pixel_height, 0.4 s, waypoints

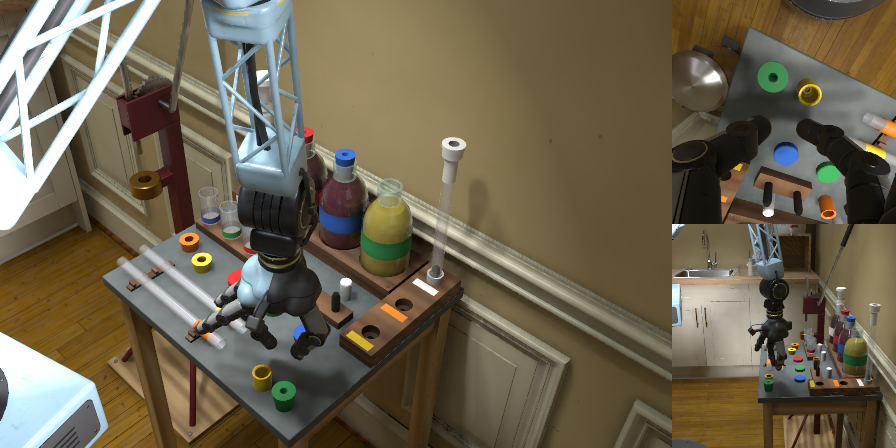R -69 830 724, 0 100 2, -93 -1 37, 24, tips 0 -25 176, 30 125 157, 0 23 178, -30 124 157. Camera 935, 1 63 77, 100 -1 0

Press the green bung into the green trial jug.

R281376070499504499501t500500500i500500500m500500500r500500500
